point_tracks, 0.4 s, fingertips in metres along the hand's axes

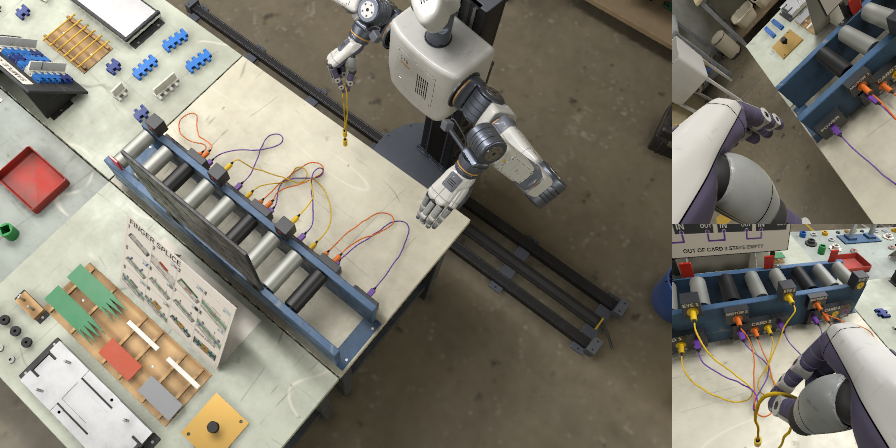R 25 -381 1791, 12 77 63, -98 19 -4, 0, tips 14 41 124, 17 50 125, 7 45 63, -10 43 56, -22 42 51. L 254 -53 1594, 3 38 93, 76 -62 22, 96, tips 15 12 123, 21 -106 124, 4 -106 125, -13 -107 122, -28 -104 102. Base. Camera 1880, -3 -38 -93
0: (338.8, 46.4, 1.716)
1: (347.3, 86.2, 1.792)
2: (340.3, 87.5, 1.791)
3 thumb: (0.014, 0.041, 0.124)
4 index: (0.017, 0.050, 0.125)
5 middle: (0.007, 0.045, 0.063)
6 ring: (-0.010, 0.043, 0.056)
7 little: (-0.022, 0.042, 0.051)
10: (443.2, 180.5, 1.483)
11: (453.9, 187.6, 1.607)
12: (420.3, 216.0, 1.581)
13 thumb: (0.015, 0.012, 0.123)
14 index: (0.021, -0.106, 0.124)
15 middle: (0.004, -0.106, 0.125)
16 ring: (-0.013, -0.107, 0.122)
17 little: (-0.028, -0.104, 0.102)
base: (0.000, 0.000, 0.000)

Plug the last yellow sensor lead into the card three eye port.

0: (338.8, 46.3, 1.716)
1: (347.3, 86.1, 1.792)
2: (340.3, 87.4, 1.791)
3 thumb: (0.016, 0.052, 0.120)
4 index: (0.019, 0.039, 0.120)
5 middle: (0.007, 0.045, 0.062)
6 ring: (-0.011, 0.042, 0.057)
7 little: (-0.021, 0.042, 0.051)
